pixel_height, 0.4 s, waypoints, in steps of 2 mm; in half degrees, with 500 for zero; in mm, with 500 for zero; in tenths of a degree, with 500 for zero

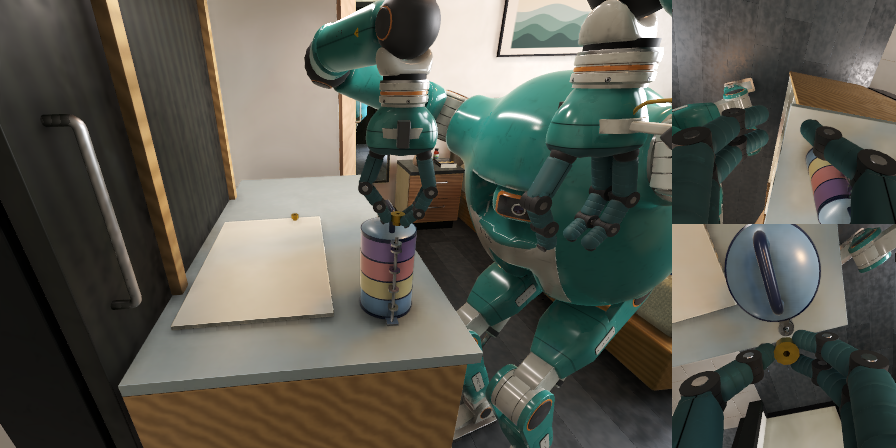R 83 181 438, -1 100 0, 99 0 -12, 12, tips 0 -15 145, 12 15 146, -12 13 146. L 246 161 320, 0 100 -1, -97 0 -23, 27, tips 0 23 146, 12 -21 147, -12 -21 147. Base. Camera 1077, -1 41 91, 100 2 0

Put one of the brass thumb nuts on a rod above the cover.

R395219442500500500488t500508497i500493497m500494498 L565233458500500500501t500500499i500500500m500500500 B500500500
